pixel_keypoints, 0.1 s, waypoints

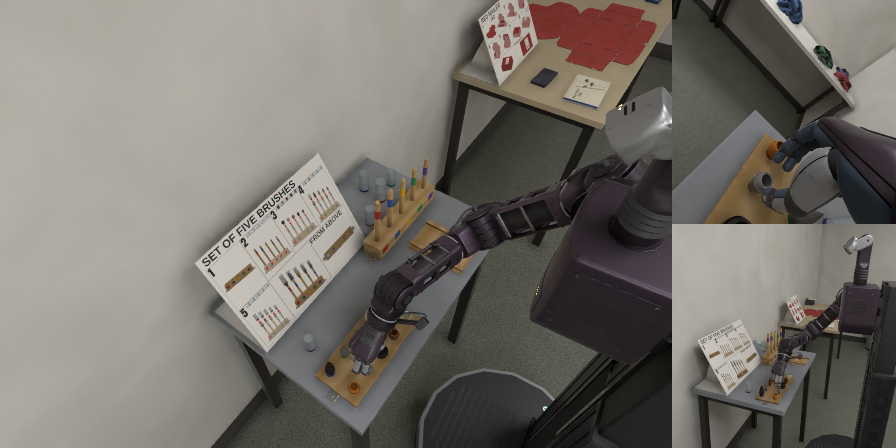R 73 313 1028, -1 63 78, -61 61 -50, 26, tips 13 20 104, 20 58 105, 5 58 105, -8 34 56, -18 33 50. Base. Camera 1058, -7 -63 -77

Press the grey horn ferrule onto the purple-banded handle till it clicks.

R535671500536696499526715502t499500500r500500500l500500500 B500500500
